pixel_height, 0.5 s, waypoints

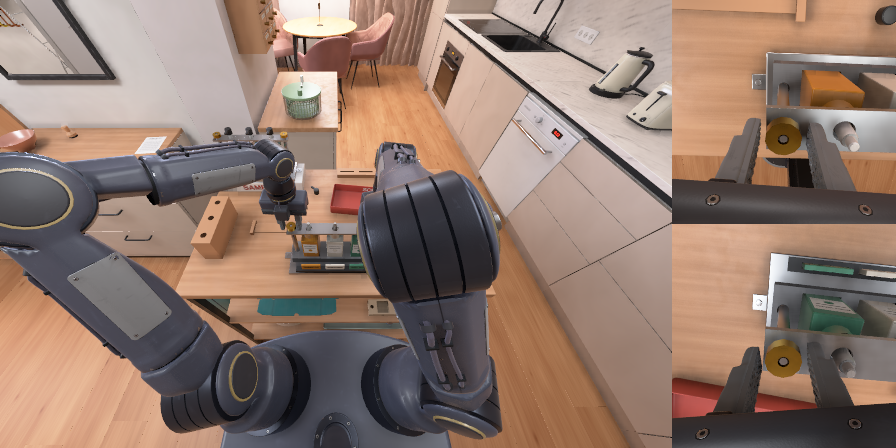R 122 510 384, 0 100 1, -98 0 -19, 36. L -128 510 383, 1 100 0, 100 -1 -5, 36. Base. Head 0 53. Camera 683, 0 80 61, 100 0 0

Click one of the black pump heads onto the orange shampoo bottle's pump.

R384220197499493500500 L290216195501496502500 E501500
